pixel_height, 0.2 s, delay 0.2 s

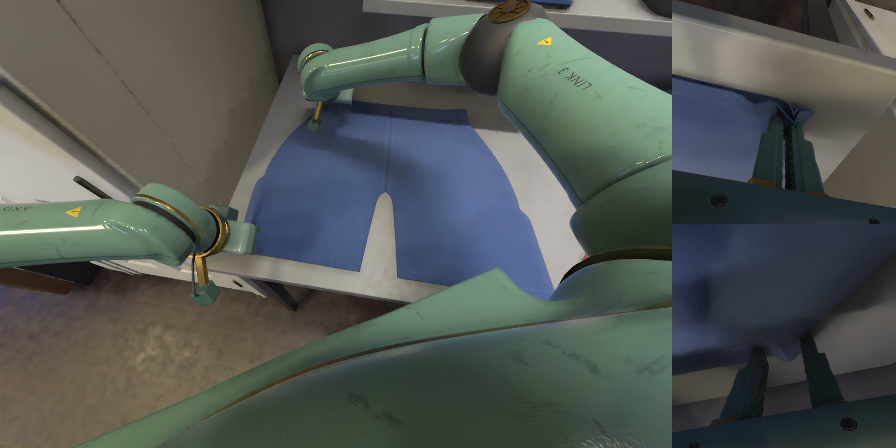R -7 431 595, 11 74 67, -99 0 16, 29. L -176 432 187, 6 94 33, -99 1 16, 5. Base. Head -21 63. Camera 450, 0 89 45, 100 0 0

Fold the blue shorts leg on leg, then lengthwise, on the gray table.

R334101015499500500493 L245238016500500500495 B500500500 E501500
